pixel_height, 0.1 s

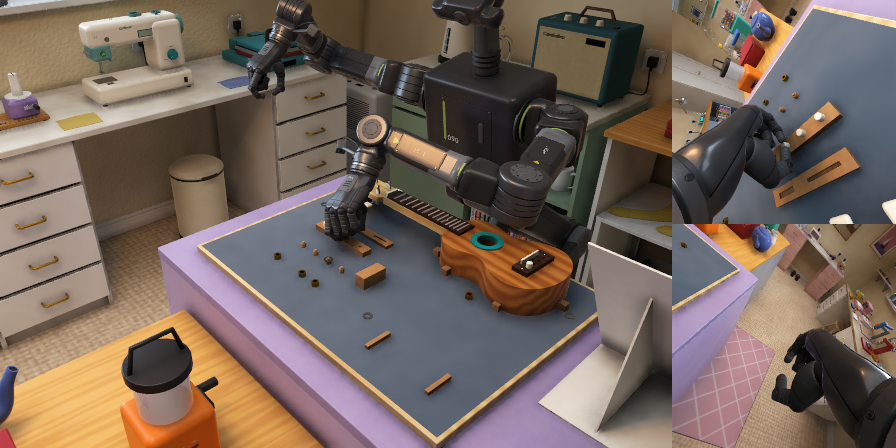R -177 505 1490, 0 100 0, -76 0 -65, 10, tips 18 29 107, 18 65 107, 6 44 74, -10 40 66, -22 39 59. L 21 659 1050, 16 97 -19, 76 0 64, 0, tips 18 -34 105, 19 -56 107, 6 -44 72, -10 -40 64, -21 -39 58. Base. Camera 686, 0 51 86, 100 1 0

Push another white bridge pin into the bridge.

R267097181500500500501t500500499i500500500m500500500r500500500l500500499 L348239028t500494498i501506498m500500497r500500497l501499497 B500500500
